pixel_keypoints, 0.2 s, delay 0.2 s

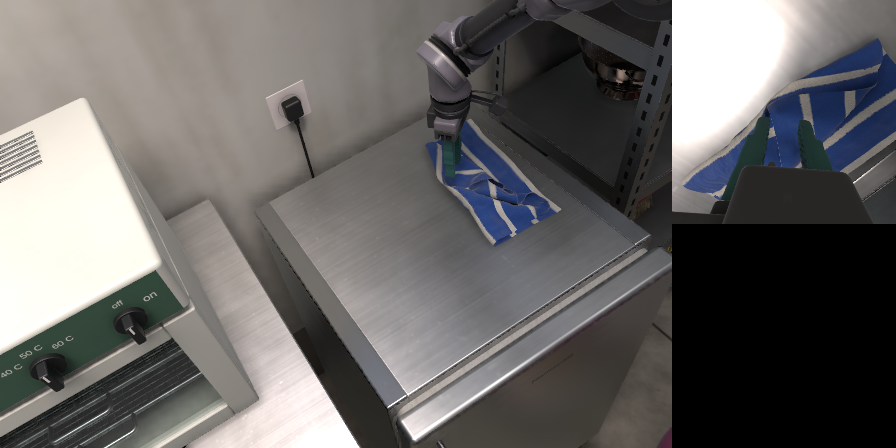R 226 -114 1085, 18 63 75, 41 -75 53, 27. Camera 843, -18 -63 -76

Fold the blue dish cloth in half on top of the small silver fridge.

R619346503619430502623404503
